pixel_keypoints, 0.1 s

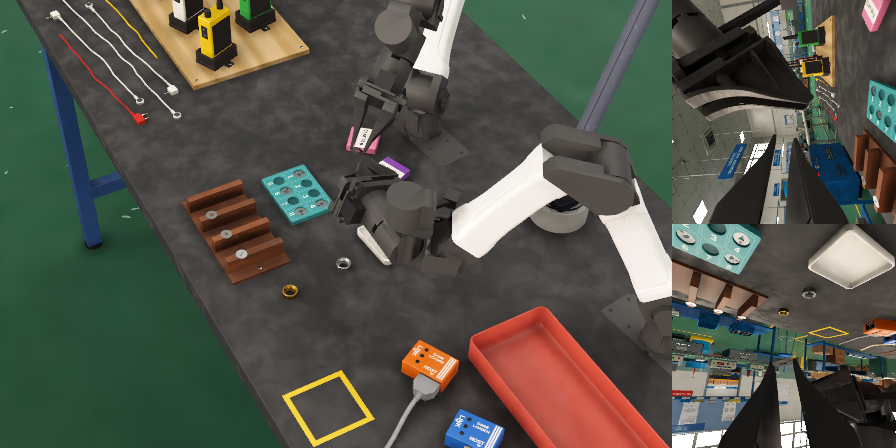R 38 -126 1803, -41 91 -3, 91 41 -6, 18. L 48 -92 1742, -47 -66 59, -32 75 59, 16. Camera 2207, 1 -70 -71

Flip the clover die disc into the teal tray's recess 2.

R545288514503379519521392517
